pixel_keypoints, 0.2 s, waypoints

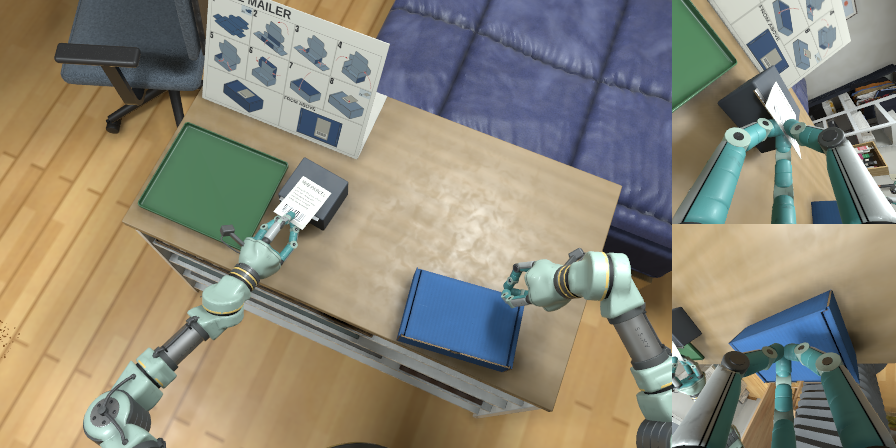R 348 132 1198, -39 19 90, 19 97 -13, 0, tips 0 -8 147, 6 4 147, -7 4 147. L -101 -9 1298, 51 -72 47, 10 -49 -86, 0, tips 0 8 147, 6 -4 146, -5 -4 146. Base. Camera 2052, 0 -34 -94

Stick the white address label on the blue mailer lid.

R715588500t500503498i495497497m505497497 L415558476448490474448496475t500490495i490507494m510507494 B500500500
